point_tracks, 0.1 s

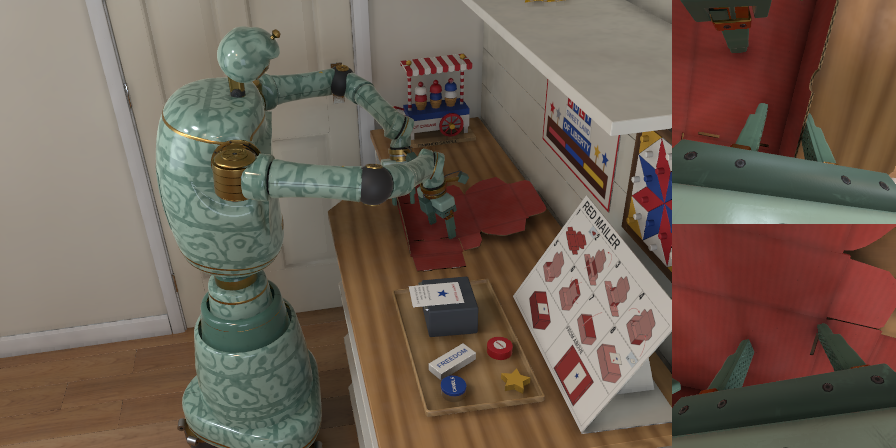R 294 7 1938, 25 77 59, 48 44 -76, 80. L 194 -69 2016, 8 97 24, -100 9 -3, 40. Base. Camera 1072, -8 -84 -53
0: (433.9, 191.4, 1.867)
1: (430.5, 217.9, 1.976)
2: (451.9, 233.8, 1.900)
10: (399.9, 157.9, 1.988)
11: (392.0, 200.1, 2.015)
12: (412.8, 198.2, 2.017)
base: (0.000, 0.000, 0.000)

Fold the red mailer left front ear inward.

0: (433.9, 195.6, 1.872)
1: (429.7, 221.5, 1.982)
2: (451.0, 238.0, 1.907)
10: (406.1, 154.1, 2.000)
11: (399.6, 196.8, 2.015)
12: (420.2, 194.5, 2.017)
